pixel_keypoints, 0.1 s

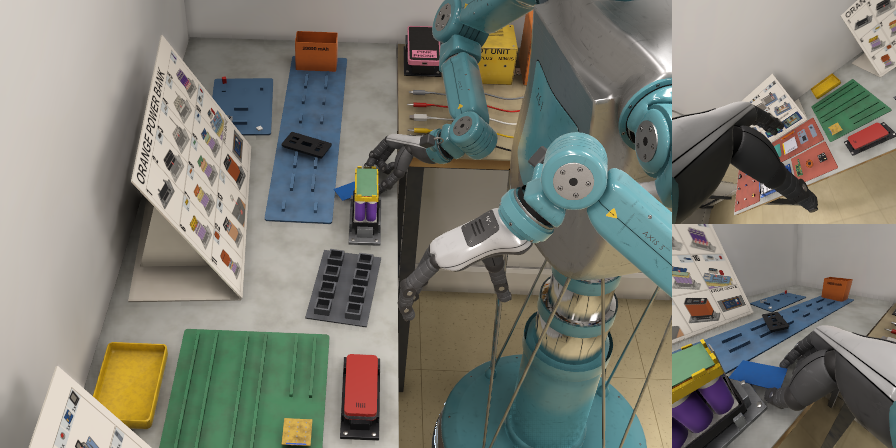R 73 -84 1821, -61 74 28, -43 -61 67, 21, tips 15 22 125, 15 73 125, 6 43 74. L 142 88 1120, -1 74 67, 99 -10 13, 96, tips 15 12 123, 21 -106 124, 4 -106 125. Base. Camera 1997, 1 -74 -67

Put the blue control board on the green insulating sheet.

R576363500540439503534428497t501508499i501492499m500500497 L629498500665602500571618500 B500500500
